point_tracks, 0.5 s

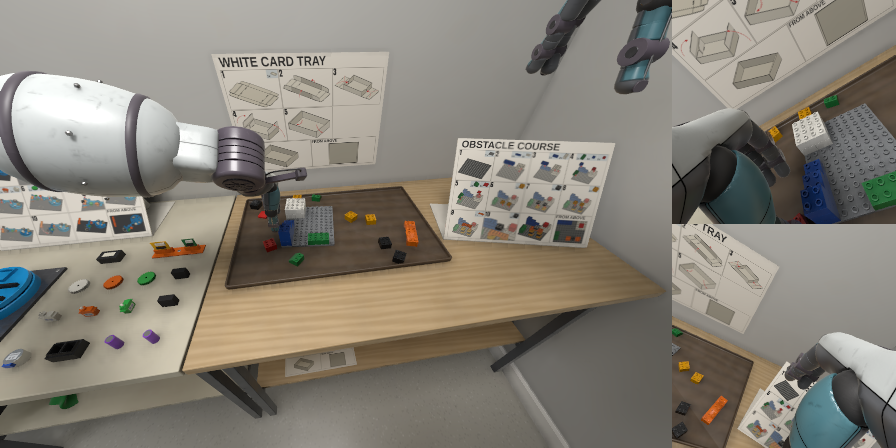R 310 -200 284, 0 75 66, 3 -66 75, 119, tips 21 -14 152, 30 130 154, 6 130 155. L -168 -19 608, -1 74 67, 24 65 -72, 51, tips 21 -22 153, 29 -94 154, 6 -94 155. Base. Head 2 41. Camera 504, 0 -75 -66
0: (673.4, -94.3, 0.205)
1: (632.1, 73.9, 0.232)
2: (542.7, 59.2, 0.336)
3: (0.021, -0.014, 0.152)
4: (0.030, 0.130, 0.154)
5: (0.006, 0.130, 0.155)
10: (264.0, 177.1, 0.527)
11: (273.6, 224.6, 0.582)
12: (272.6, 208.0, 0.633)
13: (0.021, -0.022, 0.153)
14: (0.029, -0.094, 0.154)
15: (0.006, -0.094, 0.155)
base: (0.000, 0.000, 0.000)
head: (0.032, 0.720)

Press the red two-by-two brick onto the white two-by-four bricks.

0: (673.1, -94.1, 0.205)
1: (631.9, 73.9, 0.232)
2: (542.6, 59.2, 0.337)
10: (256.9, 196.2, 0.557)
11: (270.1, 239.1, 0.613)
12: (263.2, 224.0, 0.660)
15: (0.006, -0.094, 0.154)
